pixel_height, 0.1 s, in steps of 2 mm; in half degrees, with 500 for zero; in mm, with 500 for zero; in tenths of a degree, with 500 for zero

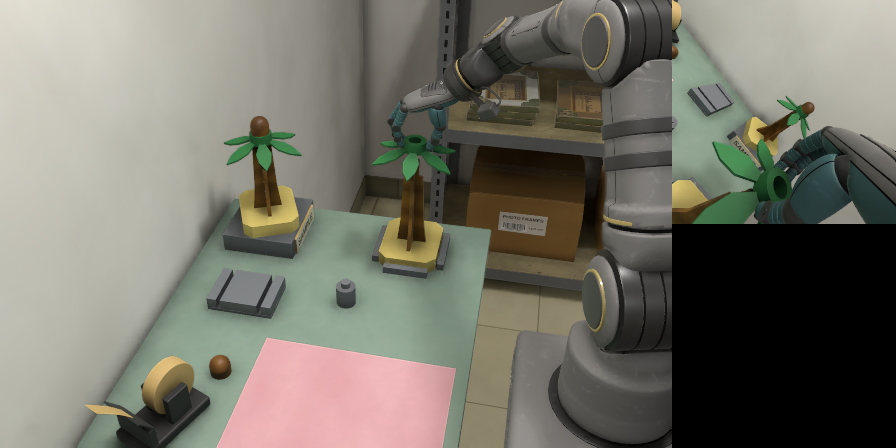R 104 607 1039, -11 99 13, -97 -14 22, 32, tips 13 16 105, 18 60 106, 3 60 106. Base. Camera 1586, -2 59 81, 100 3 0

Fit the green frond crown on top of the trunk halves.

R414144486500502500485t500507499i500497500m500498500
